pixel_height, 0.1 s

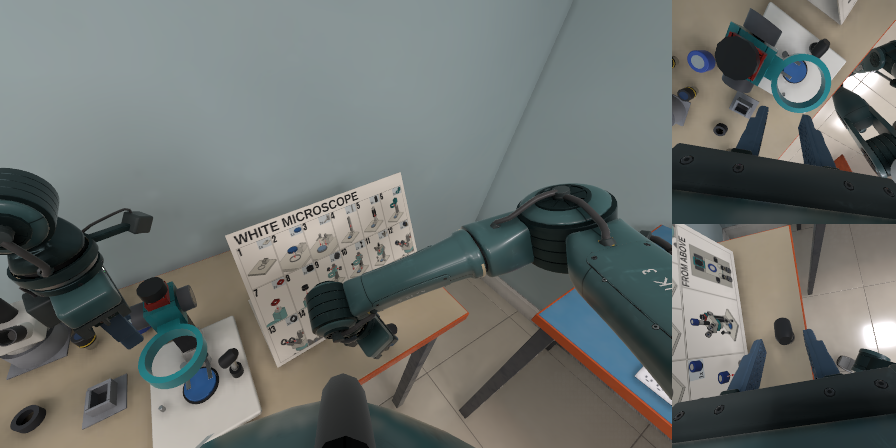R 91 513 269, 47 83 30, 53 0 -85, 46. L -294 362 191, -1 100 0, 74 0 -67, 38. Base. Camera 611, 0 66 75, 100 0 0

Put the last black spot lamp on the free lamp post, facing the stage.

R385328081500500500490 L124326249 B500500500
